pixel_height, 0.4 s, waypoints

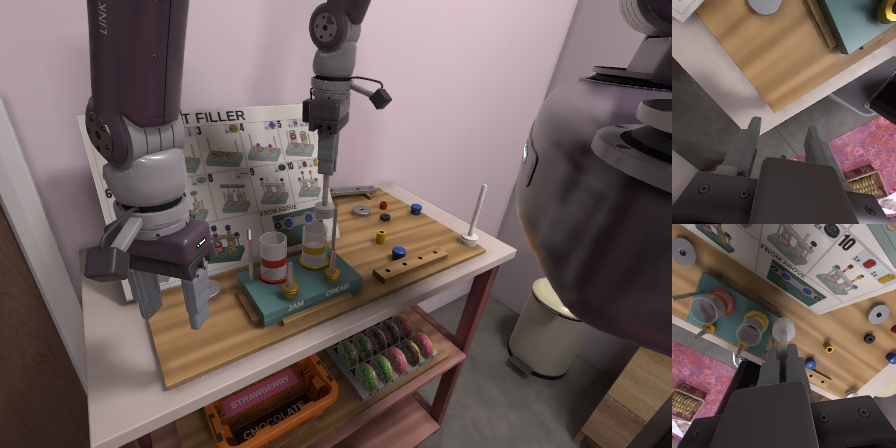R -1 220 612, 0 100 0, 23 0 97, 10. L -178 314 320, -1 100 0, 98 1 -20, 54. Base. Camera 438, 3 49 87, 100 -7 0

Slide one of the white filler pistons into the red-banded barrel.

R295156252500497501490 L174309125 B500500500
